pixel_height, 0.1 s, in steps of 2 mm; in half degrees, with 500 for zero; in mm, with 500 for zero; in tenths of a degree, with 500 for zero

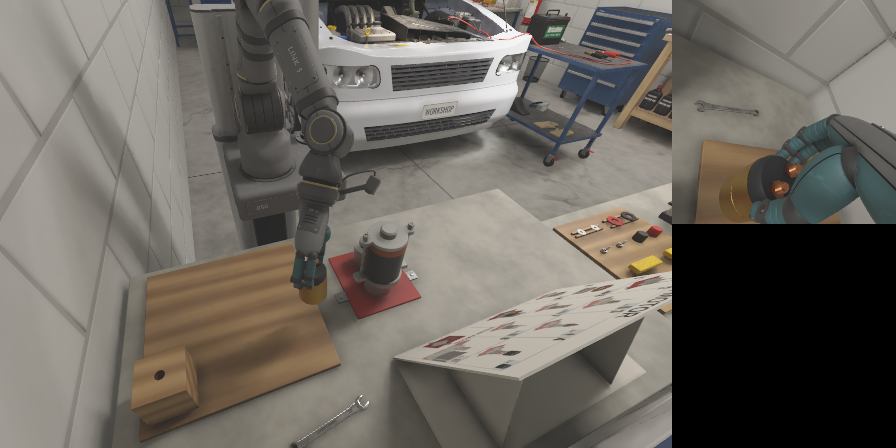R -21 402 330, 0 100 0, -31 0 -95, 41, tips 13 13 105, 18 66 105, 3 66 105. Base. Camera 1379, 3 67 74, 100 -4 0

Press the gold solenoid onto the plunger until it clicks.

R321233507500535500485t502524494i499483496m501491498 B500500500
